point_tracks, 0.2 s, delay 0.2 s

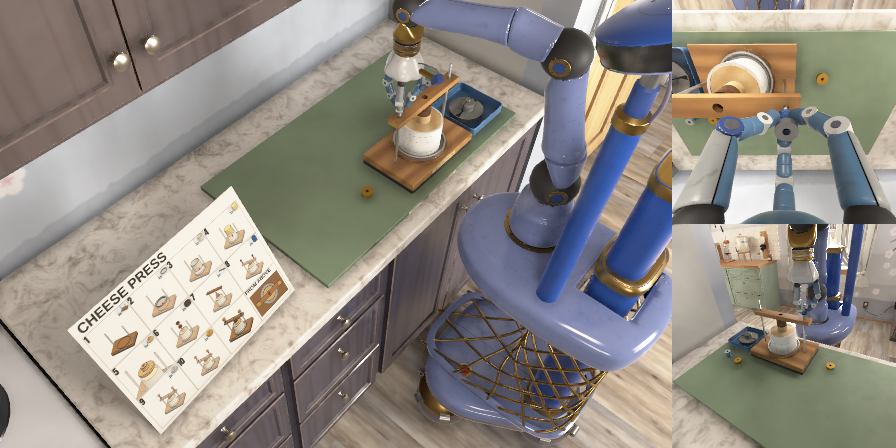R 155 -286 1474, 1 63 78, -95 24 -18, 13, tips 0 -14 146, 14 7 146, -12 7 146. Base. Camera 1231, -1 -62 -78
0: (404.3, 59.8, 1.381)
1: (407.0, 100.6, 1.477)
2: (393.9, 103.4, 1.471)
3: (0.000, -0.014, 0.146)
4: (0.014, 0.007, 0.146)
5: (-0.012, 0.007, 0.146)
base: (0.000, 0.000, 0.000)

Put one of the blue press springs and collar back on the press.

0: (404.2, 62.1, 1.385)
1: (404.3, 103.2, 1.481)
2: (396.3, 104.9, 1.477)
3: (0.000, -0.004, 0.141)
4: (-0.001, -0.001, 0.137)
5: (0.003, 0.000, 0.138)
